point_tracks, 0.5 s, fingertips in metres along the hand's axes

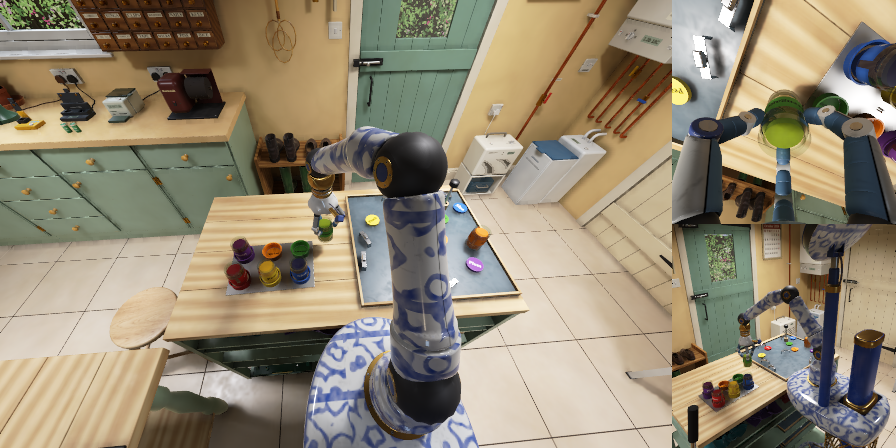R -39 1 801, 1 63 78, -100 6 -4, 50, tips 0 -33 146, 29 16 146, -28 15 146. Base. Head -4 50. Camera 742, 0 -64 -77
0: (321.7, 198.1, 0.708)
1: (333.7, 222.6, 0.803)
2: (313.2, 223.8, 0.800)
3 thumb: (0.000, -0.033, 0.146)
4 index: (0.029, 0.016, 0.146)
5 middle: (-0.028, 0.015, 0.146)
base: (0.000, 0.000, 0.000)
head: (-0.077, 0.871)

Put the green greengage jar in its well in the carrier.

0: (292.1, 207.8, 0.700)
1: (305.2, 230.9, 0.796)
2: (288.7, 233.7, 0.789)
3 thumb: (0.000, -0.019, 0.141)
4 index: (0.011, 0.006, 0.138)
5 middle: (-0.009, 0.008, 0.139)
